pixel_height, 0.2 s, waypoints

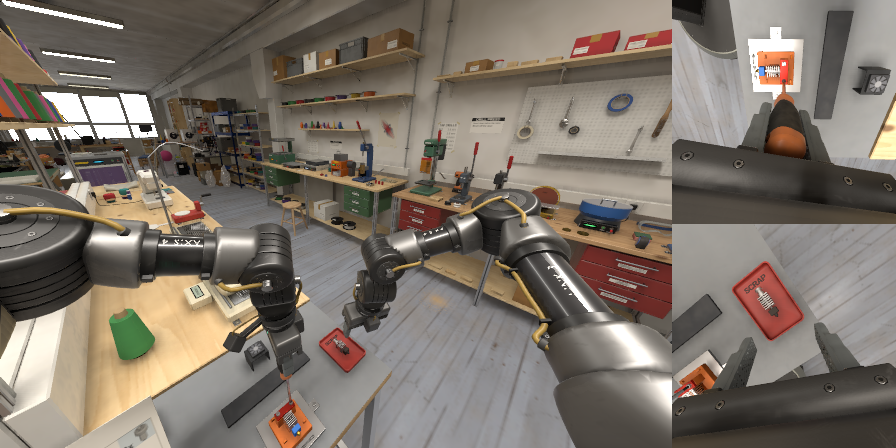R 66 526 461, -11 95 29, 93 0 36, 70. L -110 465 321, 1 100 0, -52 0 86, 30. Base. Camera 673, 0 40 92, 100 0 0

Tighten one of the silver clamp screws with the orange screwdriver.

R358327146 L284361205500557500470
